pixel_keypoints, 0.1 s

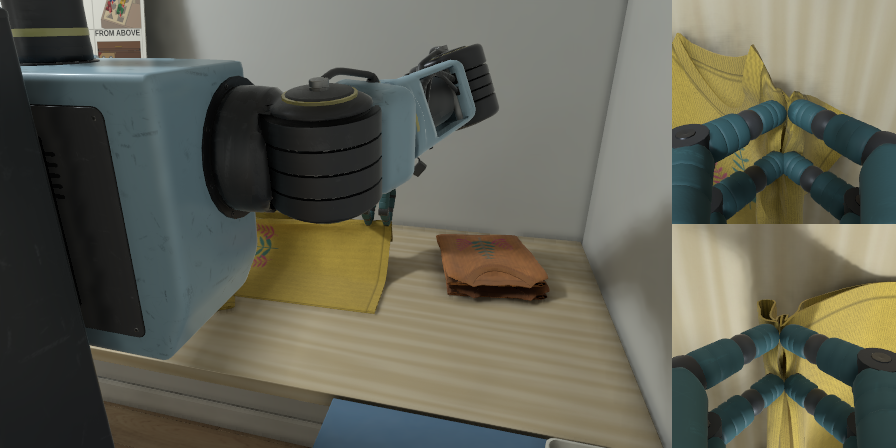R 85 -9 987, 3 91 41, -28 40 -87, 0, tips 19 -10 128, 19 5 127, -19 8 128, -19 -8 128. L -260 -43 1084, 3 91 41, 29 -40 87, 0, tips 19 10 128, 19 -6 128, -19 -5 127, -19 5 127. Base. Camera 465, -2 -93 -38

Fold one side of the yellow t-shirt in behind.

R541386486542470490540475490t500523486i500468475m500465473r500535473 L374374488384449491380455491t500477486i500533475m500531476r500469476 B500500500
